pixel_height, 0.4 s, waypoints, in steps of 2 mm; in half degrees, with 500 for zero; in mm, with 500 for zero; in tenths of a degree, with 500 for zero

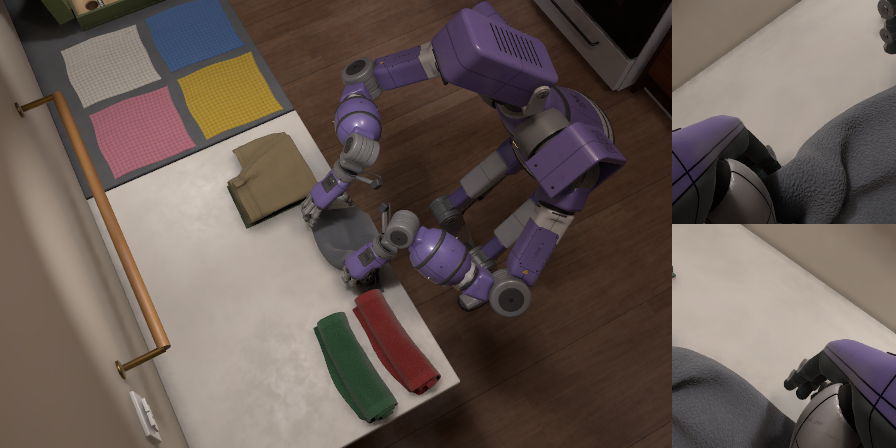R -20 1543 782, 6 100 -1, -89 5 -46, 96, tips 15 -11 123, 21 104 125, 4 104 125, -13 105 122. L 54 1588 637, 3 100 6, 89 -5 46, 22, tips 16 -27 124, 21 -64 126, 4 -64 125, -12 -59 122. Base. Camera 2415, 0 90 44, 100 0 0

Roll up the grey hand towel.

R328217429499500501500t500501500i500500500m500500500r500500500 L357273414500500500499t499498500i500500500m500500500r500500500 B500500500
